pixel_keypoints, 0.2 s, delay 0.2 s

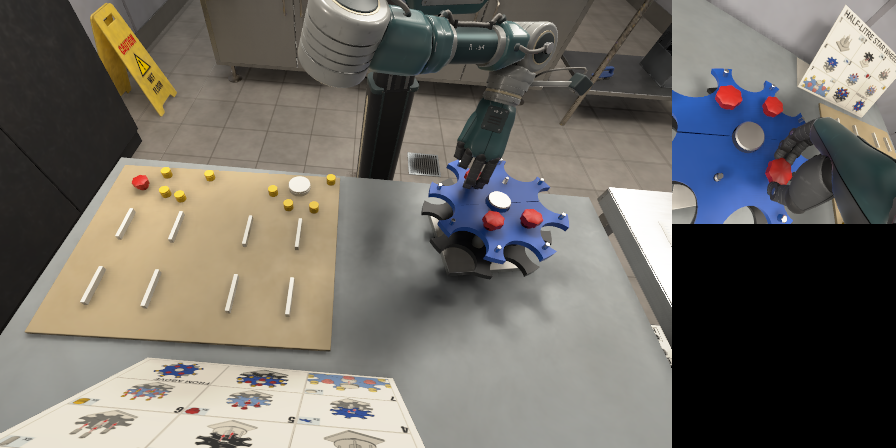R 271 -95 643, 1 53 85, -42 77 -48, 27, tips 15 24 125, 24 66 125, 6 66 125, -10 43 56, -22 42 50. Base. Camera 611, 4 -59 -81

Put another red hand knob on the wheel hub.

R664354499639412500636438499t500499500i500501500m500501500r500500501l501499501 B500500500
